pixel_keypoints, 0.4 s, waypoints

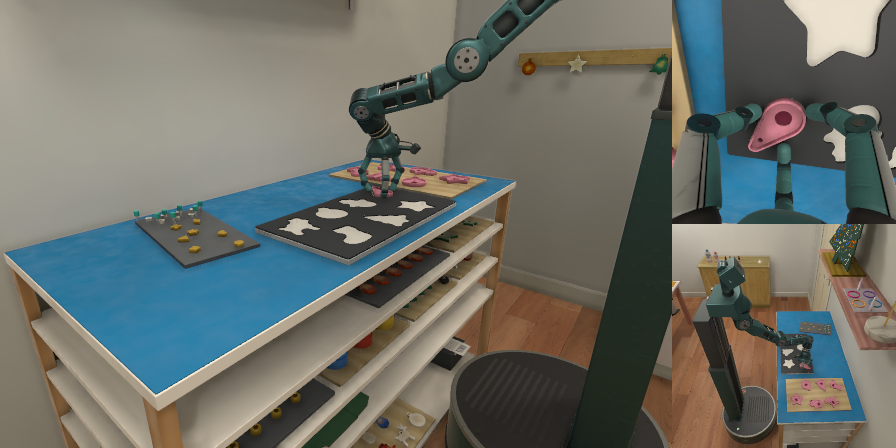R 130 -99 1148, 1 94 34, -85 19 -50, 60, tips 0 -39 152, 33 19 153, -33 19 153. Base. Camera 1115, -1 -94 -34

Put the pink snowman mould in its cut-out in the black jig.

R550366506562425514532434497t500484500i514508500m486508500
